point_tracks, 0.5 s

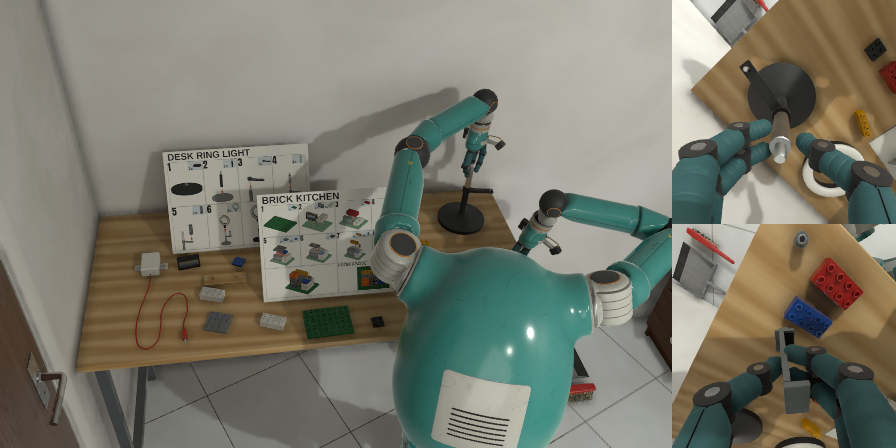R 507 99 1876, -19 64 74, -69 45 -57, 0, tips 0 -8 145, 12 8 146, -12 8 146. L 405 -164 2025, -4 75 66, -56 53 -63, 21, tips 0 19 146, 12 -19 147, -12 -18 147. Base. Camera 1416, 3 -75 -67
0: (534.3, 231.1, 1.787)
1: (518.5, 256.6, 1.882)
2: (514.7, 260.1, 1.871)
3: (0.000, -0.008, 0.145)
4: (0.012, 0.008, 0.146)
5: (-0.012, 0.008, 0.146)
10: (476.5, 135.2, 1.946)
11: (466.5, 171.8, 2.012)
12: (472.5, 165.2, 2.038)
13: (0.000, 0.019, 0.146)
14: (0.012, -0.019, 0.147)
15: (-0.012, -0.018, 0.147)
base: (0.000, 0.000, 0.000)

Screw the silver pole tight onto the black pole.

0: (534.2, 231.2, 1.787)
1: (518.5, 256.7, 1.882)
2: (514.7, 260.1, 1.871)
3: (0.000, 0.018, 0.131)
4: (0.012, -0.017, 0.132)
5: (-0.012, -0.016, 0.132)
10: (477.6, 135.3, 1.945)
11: (474.8, 172.3, 2.012)
12: (466.5, 164.8, 2.038)
13: (0.000, 0.019, 0.145)
15: (-0.012, -0.019, 0.147)
